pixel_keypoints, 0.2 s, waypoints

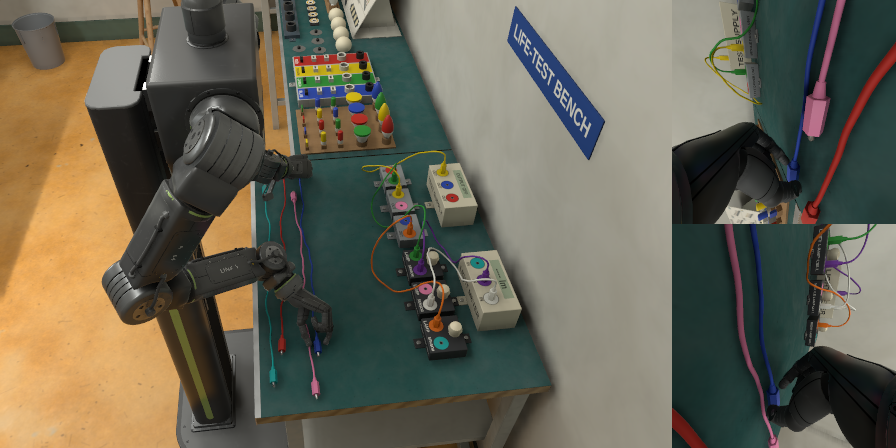R -39 248 1206, 7 100 -5, 99 -6 14, 13, tips 13 21 104, 13 57 105, 5 36 63, -8 34 55, -18 33 49. L -104 -144 1594, -11 -5 99, -99 4 -11, 13, tips 13 -22 104, 13 -57 106, 5 -37 62, -9 -34 55, -18 -33 50. Base. Camera 1050, 0 -70 -71

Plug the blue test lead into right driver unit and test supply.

R477591504474675505486674504t500505500i500497500m500500499r500500499l500500499 L465423503458426503466425503t500495500i500505500m500500500l500500500
